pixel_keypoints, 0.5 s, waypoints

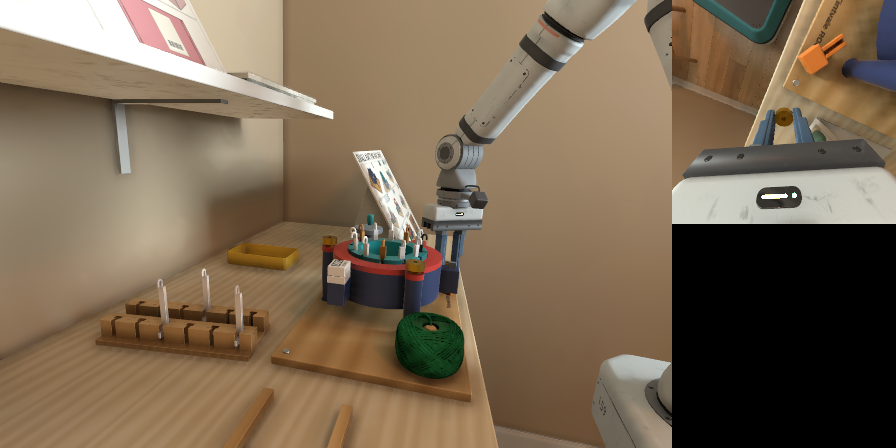R 233 80 744, -3 98 21, -96 3 -26, 25. Base. Camera 1060, 3 -98 -22

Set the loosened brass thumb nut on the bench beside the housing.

R614495509620576512595578507
